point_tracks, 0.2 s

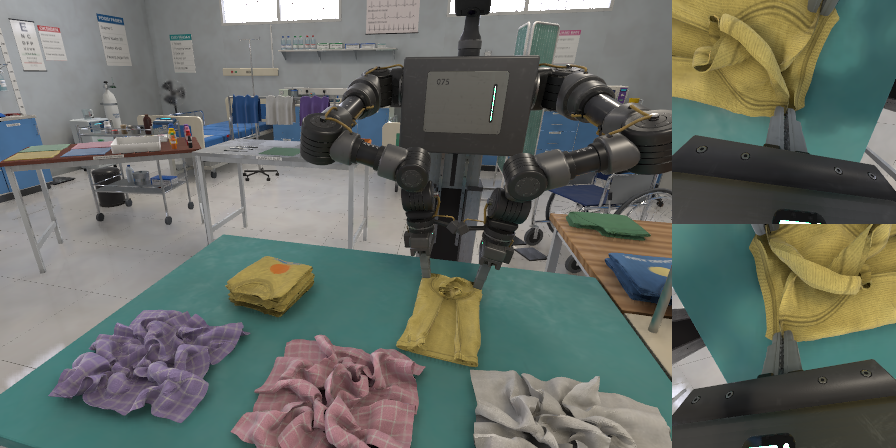R 236 126 978, 17 93 32, -35 36 -87, 3. L 354 146 928, -17 90 41, 35 -33 88, 4. Base. Camera 1277, 0 -93 -37
0: (420.8, 228.5, 0.940)
1: (426.0, 269.0, 0.988)
2: (424.8, 273.1, 0.968)
10: (494.4, 239.1, 0.879)
11: (477.9, 279.6, 0.938)
12: (477.7, 284.0, 0.918)
base: (0.000, 0.000, 0.000)

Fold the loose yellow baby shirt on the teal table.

0: (420.8, 228.9, 0.940)
1: (426.1, 268.8, 0.991)
2: (424.6, 274.0, 0.966)
10: (494.3, 239.5, 0.879)
11: (477.9, 279.4, 0.941)
12: (477.7, 284.8, 0.916)
